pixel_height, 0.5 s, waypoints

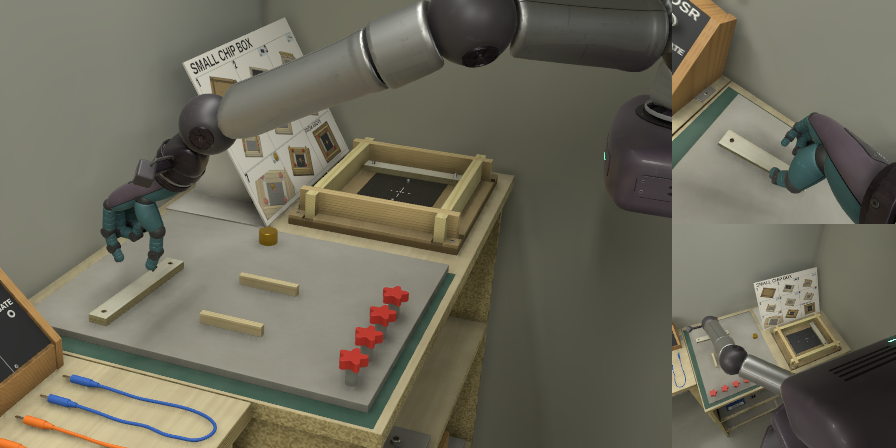R -254 560 1111, 0 100 0, -91 0 41, 23, tips 15 20 124, 15 73 126, 7 44 74, -10 41 66, -21 39 60. Base. Camera 630, 2 41 91, 100 -4 0

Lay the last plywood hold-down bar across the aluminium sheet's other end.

R138276039500498500499t499501500i499499500m500500500r500500500l500500500 B500500500
